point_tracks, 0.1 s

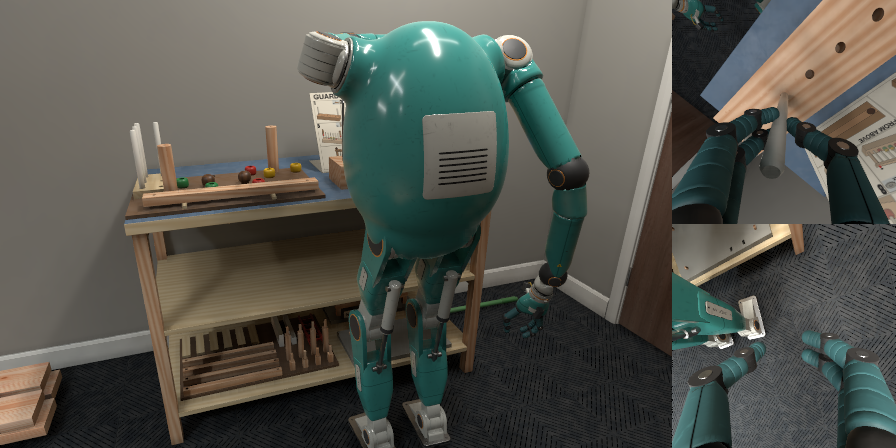R 551 324 1402, -20 79 58, 98 16 12, 39, tips 0 -29 145, 12 28 147, -12 28 147. L 320 -354 1549, 6 93 35, -88 -12 47, 3, tips 0 10 145, 12 -13 146, -12 -7 146. Base. Camera 1237, -1 -93 -37
0: (533.3, 301.9, 1.332)
1: (506.4, 327.7, 1.398)
2: (524.5, 330.3, 1.405)
3: (0.000, -0.029, 0.145)
4: (0.012, 0.028, 0.147)
5: (-0.012, 0.028, 0.147)
10: (430.0, 81.2, 1.507)
11: (426.4, 118.2, 1.554)
12: (432.9, 118.3, 1.544)
13: (0.000, 0.010, 0.145)
14: (0.012, -0.013, 0.146)
15: (-0.012, -0.007, 0.146)
base: (0.000, 0.000, 0.000)

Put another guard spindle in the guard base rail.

4: (0.012, 0.028, 0.146)
5: (-0.012, 0.028, 0.146)
10: (429.9, 81.5, 1.507)
11: (426.7, 118.5, 1.554)
12: (432.5, 118.5, 1.545)
13: (0.000, 0.006, 0.143)
14: (0.012, -0.008, 0.144)
15: (-0.012, -0.006, 0.145)
